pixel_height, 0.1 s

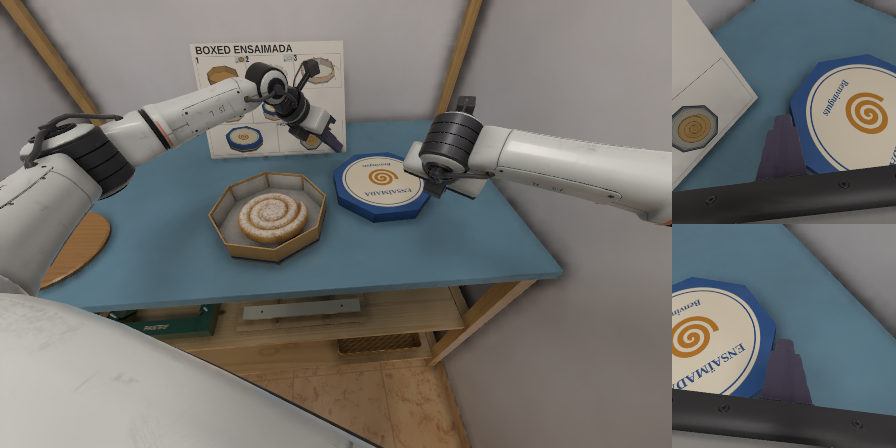R 233 353 430, 35 74 57, 82 5 -56, 0. L 3 354 608, 50 74 44, 73 -10 -67, 0. Base. Camera 431, 0 74 67, 100 0 0

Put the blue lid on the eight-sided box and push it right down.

R435194054 L337153052 B500500500
